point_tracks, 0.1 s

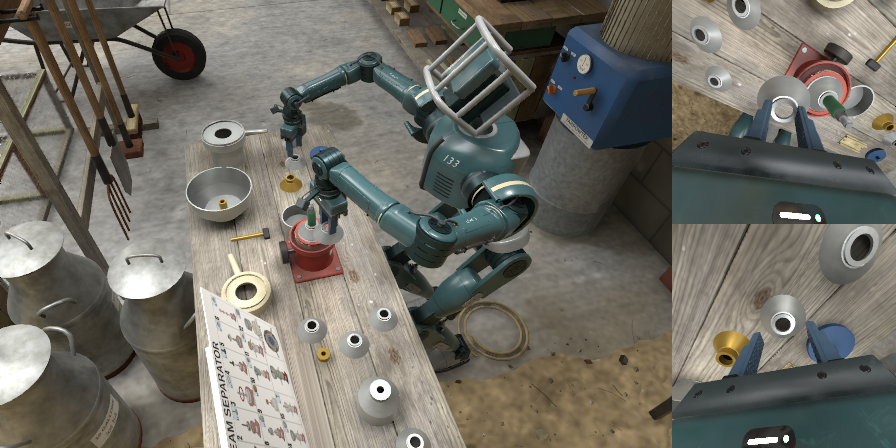R -152 -279 1702, -1 68 74, 40 -67 62, 60. L -20 1 1210, -2 67 74, -51 -64 57, 32. Base. Camera 1854, 1 -68 -74
0: (291.9, 120.0, 1.613)
1: (288.8, 153.7, 1.677)
2: (298.7, 141.3, 1.727)
10: (327.4, 190.2, 1.121)
11: (322.3, 217.2, 1.225)
12: (332.3, 230.0, 1.195)
base: (0.000, 0.000, 0.000)

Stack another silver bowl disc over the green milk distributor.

10: (323.4, 172.7, 1.112)
11: (319.5, 202.4, 1.213)
12: (327.6, 212.9, 1.188)
